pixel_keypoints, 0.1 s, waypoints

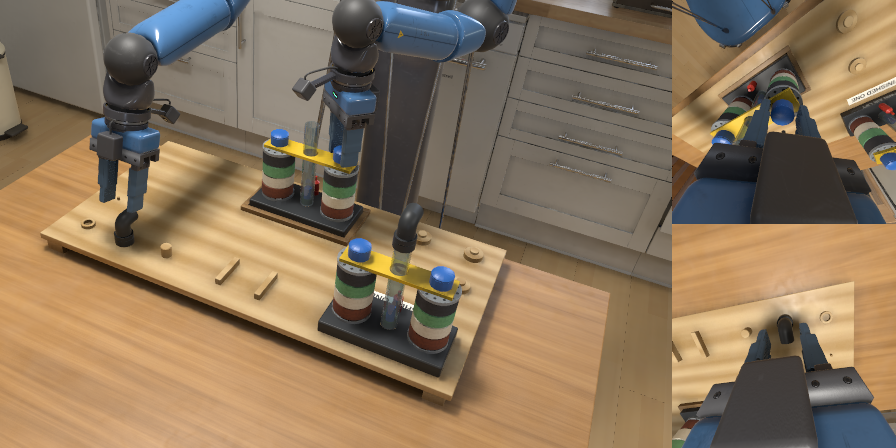R -344 -41 1040, -19 90 39, -91 -32 28, 43. L 12 -121 1088, -9 79 60, 40 58 -71, 39. Base. Camera 741, 8 -79 -60

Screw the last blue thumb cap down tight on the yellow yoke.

R291353500302468500270451500 L513293500513402505499381495 B500500500
